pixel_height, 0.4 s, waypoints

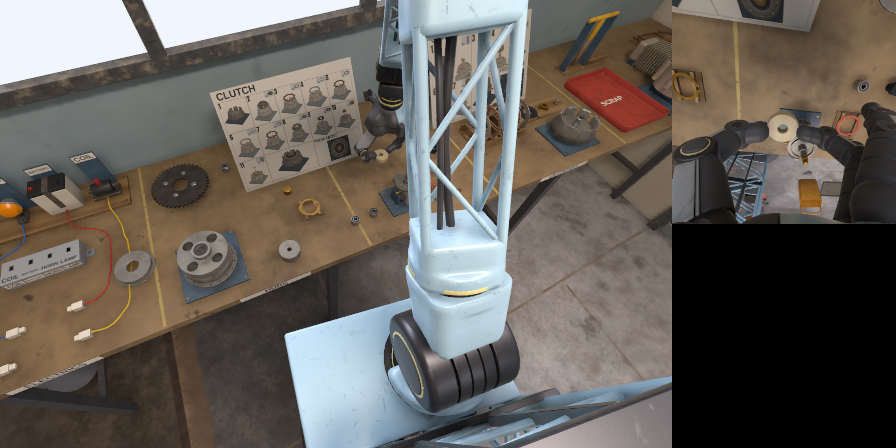R 129 690 666, -1 100 1, 89 0 46, 33, tips 0 -31 158, 30 106 170, 0 26 160, -30 106 171. Camera 835, 0 85 53, 100 0 0

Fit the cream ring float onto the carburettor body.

R406163153499508500485t500503499i500500500m500497498r500500500
